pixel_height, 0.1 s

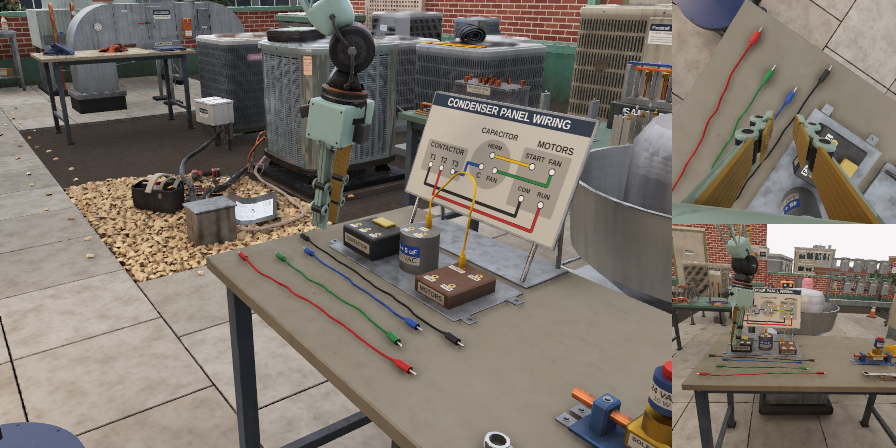R -24 427 1155, -15 99 6, 51 3 86, 32. Base. Camera 535, 0 36 93, 100 1 0

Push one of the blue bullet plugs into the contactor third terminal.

R320215099511513512500 B500500500
